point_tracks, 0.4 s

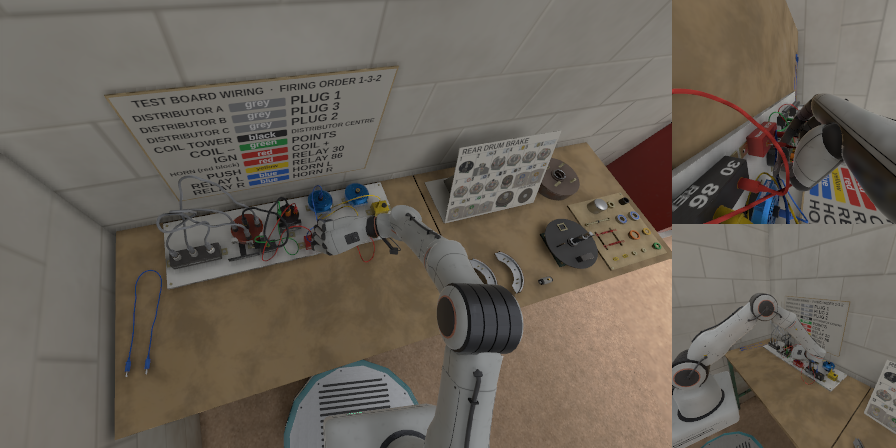R -54 25 1003, -59 -23 77, -75 53 -41, 0, tips 24 51 154, 26 79 157, 9 64 89, -14 61 79, -31 60 72. Base. Camera 989, 11 -43 -89
0: (340.3, 240.5, 0.910)
1: (321.0, 228.8, 1.007)
2: (316.3, 232.1, 0.999)
3: (0.024, 0.051, 0.154)
4: (0.026, 0.079, 0.157)
5: (0.009, 0.064, 0.089)
6: (-0.014, 0.061, 0.079)
7: (-0.031, 0.060, 0.072)
base: (0.000, 0.000, 0.000)

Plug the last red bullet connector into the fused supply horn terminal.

0: (339.9, 241.2, 0.915)
1: (320.8, 229.5, 1.012)
2: (316.1, 232.8, 1.004)
3: (0.025, 0.057, 0.152)
4: (0.027, 0.073, 0.154)
5: (0.009, 0.063, 0.090)
7: (-0.030, 0.059, 0.072)
